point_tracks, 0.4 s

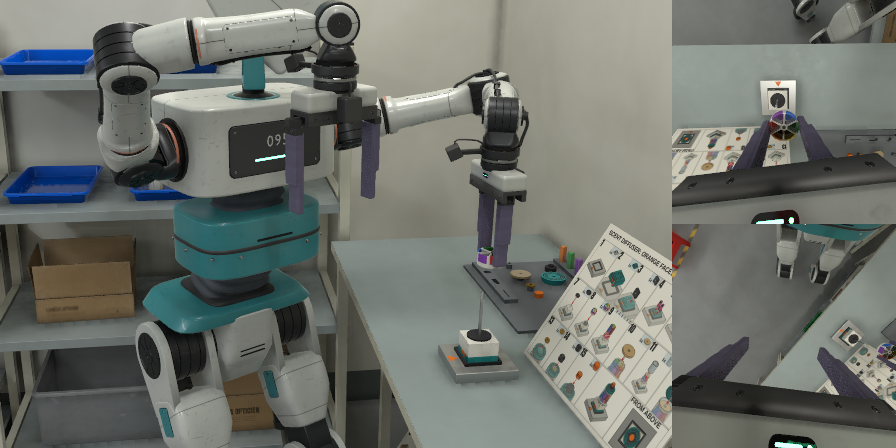R -4 -41 1228, -2 95 31, 78 -18 60, 128. L 286 55 1477, -1 95 32, -29 -31 91, 50. Base. Camera 1514, 1 -95 -31
0: (333.5, 118.3, 1.190)
1: (293.0, 204.4, 1.184)
2: (369.0, 188.4, 1.272)
10: (495.7, 190.5, 1.439)
11: (482.2, 246.7, 1.509)
12: (499.9, 260.0, 1.445)
base: (0.000, 0.000, 0.000)

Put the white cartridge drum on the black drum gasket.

0: (333.7, 118.4, 1.190)
1: (293.2, 204.5, 1.184)
2: (369.1, 188.5, 1.272)
10: (487.9, 212.3, 1.433)
11: (475.0, 269.1, 1.497)
12: (491.0, 280.9, 1.443)
